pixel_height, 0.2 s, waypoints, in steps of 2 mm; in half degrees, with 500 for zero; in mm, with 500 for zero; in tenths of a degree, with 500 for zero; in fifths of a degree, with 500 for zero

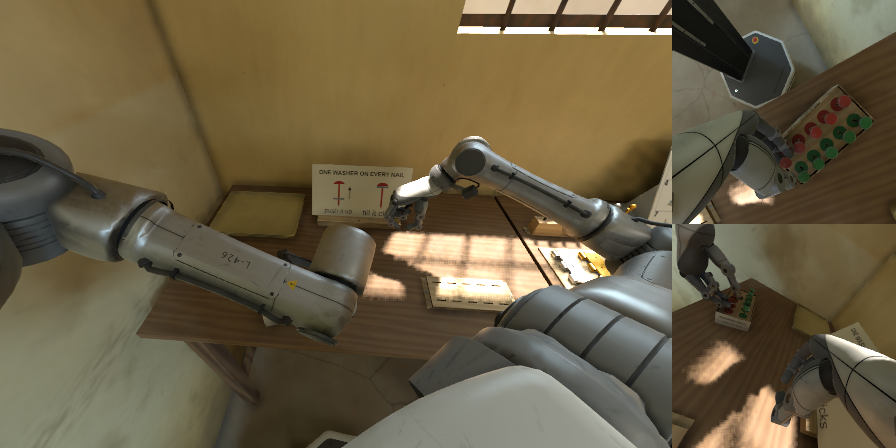R 176 466 481, -2 99 -11, -98 0 19, 5, tips 17 36 122, 19 66 124, 7 47 80, -11 44 71. L -13 476 313, -6 60 80, -4 -80 60, 19, tips 16 -33 134, 26 -68 135, 7 -68 136, -11 -44 68. Base. Head -34 43. Camera 1384, 0 68 73, 100 0 0

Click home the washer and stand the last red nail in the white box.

R402227459500500500501t500500500m500500500r500500500 L329288454500500500499t500500500i500500500m500500500r500500502 B500500500
